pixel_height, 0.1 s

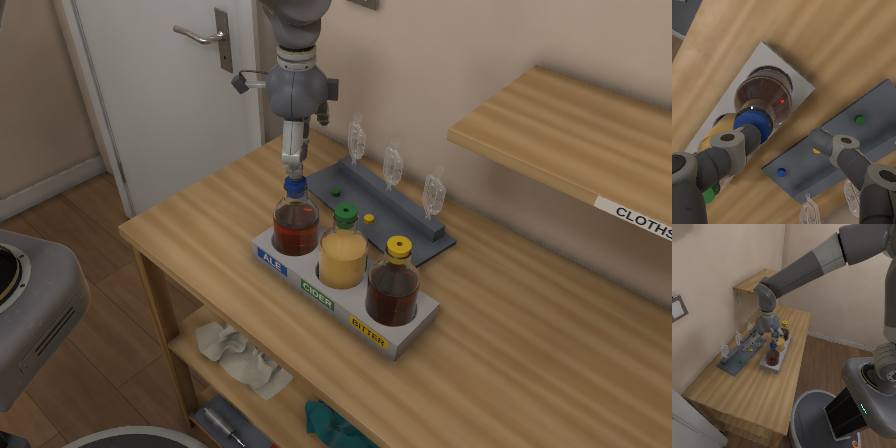R -46 549 772, 0 100 -3, 10 3 99, 44, tips 0 -34 173, 30 125 157, 0 33 178, -30 125 157. Base. Camera 754, 2 67 74, 100 -3 0

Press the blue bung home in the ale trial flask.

R297163194503499500502t500497504i500500500m500501500r500500500
